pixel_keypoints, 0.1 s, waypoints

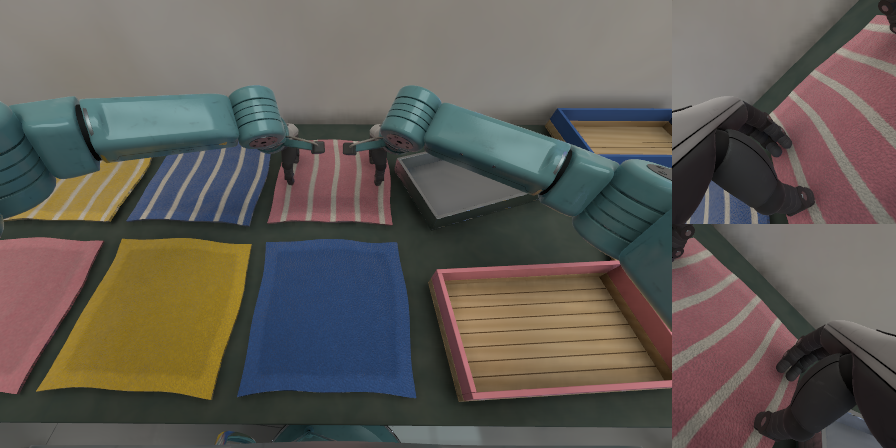R 89 -120 618, 0 58 82, -1 -82 58, 50, tips 15 14 124, 21 79 125, 4 79 126. L -97 -122 620, 0 58 82, 0 82 -58, 50, tips 15 -14 125, 21 -79 126, 4 -79 125. Base. Head 0 55. Camera 468, 0 -57 -82

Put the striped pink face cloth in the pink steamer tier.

R547350511540436513538406506t500500500m500499499 L447348509454438505457401510t500500500i500500500m500500500 B500500500 E498500
